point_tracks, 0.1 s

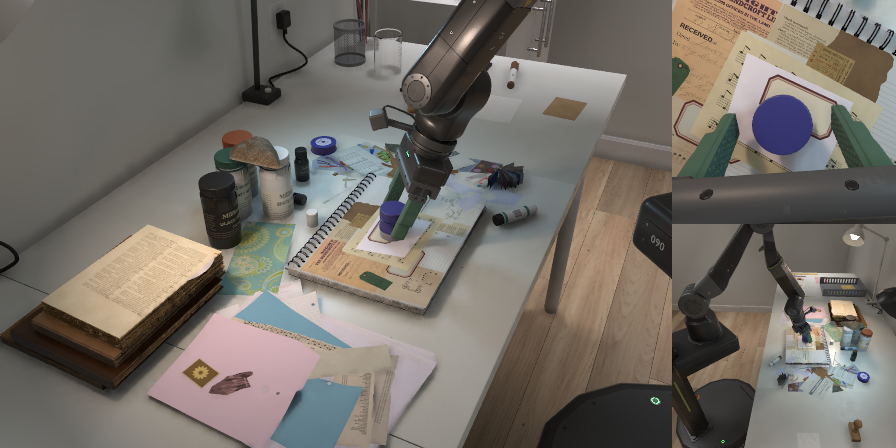R 93 -13 1045, -34 79 51, -9 -57 82, 76. Camera 1385, -3 -82 -57
0: (425.7, 149.8, 0.984)
1: (399.5, 232.3, 1.006)
2: (389.7, 198.3, 1.084)

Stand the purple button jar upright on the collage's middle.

0: (433.8, 127.2, 0.964)
1: (406.9, 211.9, 0.986)
2: (396.4, 178.7, 1.064)
